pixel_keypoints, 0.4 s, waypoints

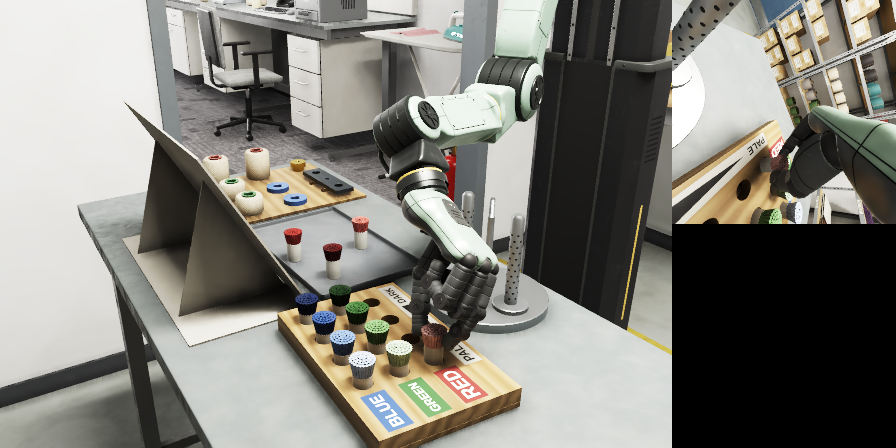R 123 128 785, -30 95 4, 70 25 -67, 13, tips 20 33 149, 21 75 150, 8 54 76, -13 52 68. Camera 504, -2 -92 -40

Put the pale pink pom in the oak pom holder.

R629527505593662499605670510t501511498i502489497m500500500r500500500
